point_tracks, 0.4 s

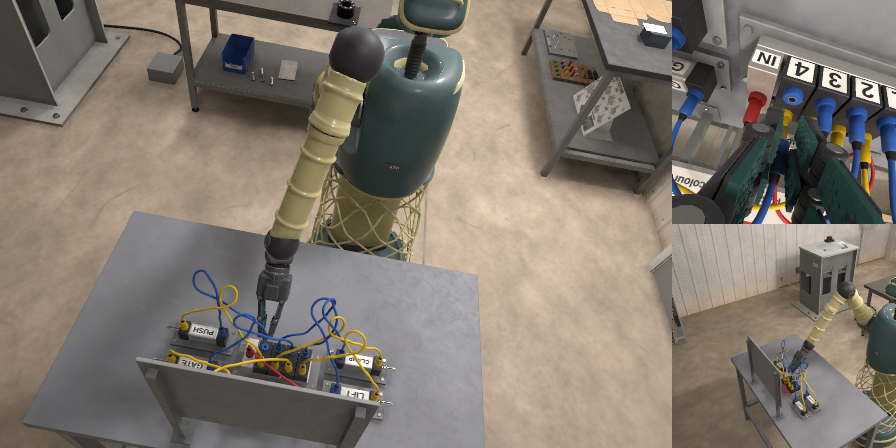R -178 270 1248, -18 97 16, 98 19 0, 13. Base. Camera 1299, 11 -60 -79
0: (273.7, 283.2, 1.228)
1: (259.8, 326.1, 1.248)
2: (272.5, 328.5, 1.248)
base: (0.000, 0.000, 0.000)

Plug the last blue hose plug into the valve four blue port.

0: (274.1, 289.2, 1.251)
1: (261.3, 331.5, 1.270)
2: (271.6, 333.5, 1.270)
